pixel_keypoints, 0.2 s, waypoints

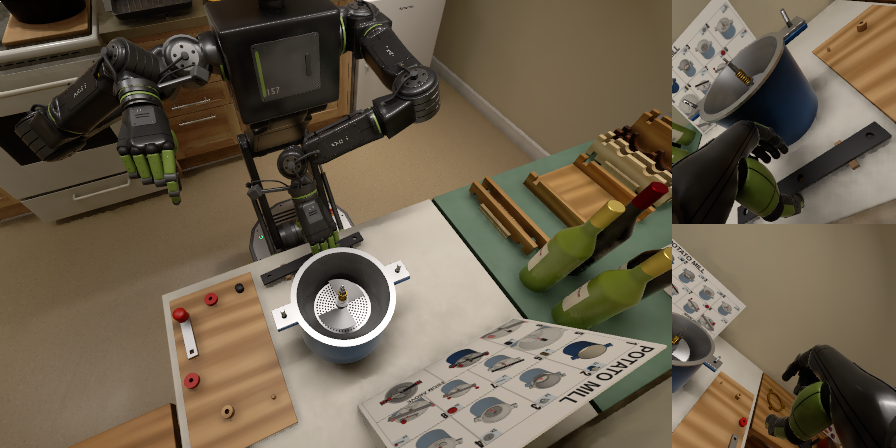R -269 -56 549, 9 89 44, 38 38 -84, 32, tips 15 15 124, 15 79 125, 7 44 74, -10 40 66, -22 39 59. L -58 60 808, -1 58 82, -48 -72 50, 56, tips 15 -11 124, 21 -82 125, 4 -82 125, -13 -83 122, -28 -85 109. Base. Camera 759, 0 -58 -81

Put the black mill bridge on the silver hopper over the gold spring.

R316339500341441504340457496t500500500i500500500m500499500r500500499l500500499 L474493503469517504484554500t500499500i500500500m500500500r500500500l500500500 B500500500
